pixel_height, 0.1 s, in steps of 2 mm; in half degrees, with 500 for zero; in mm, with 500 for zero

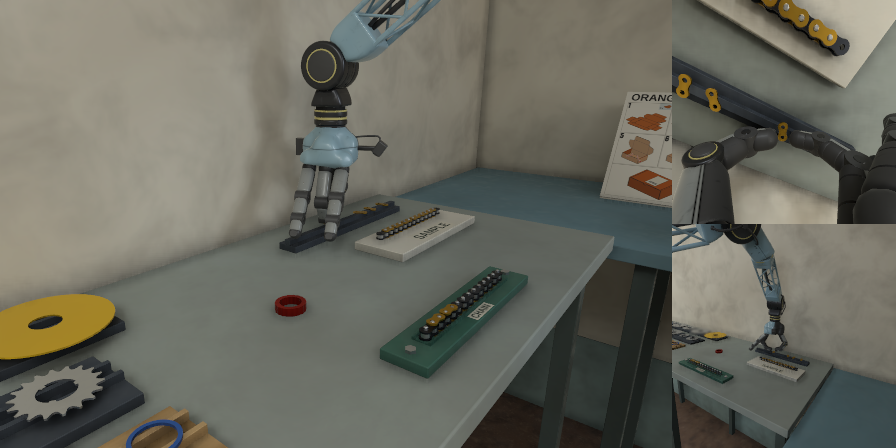R -11 268 891, 0 100 0, -23 0 -97, 13, tips 0 -20 158, 30 124 157, 0 17 160, -30 125 157. Camera 1159, 0 30 95, 100 0 0

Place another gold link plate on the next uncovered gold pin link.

R330221442500500500492t500504500i500500500m500495500r500500501
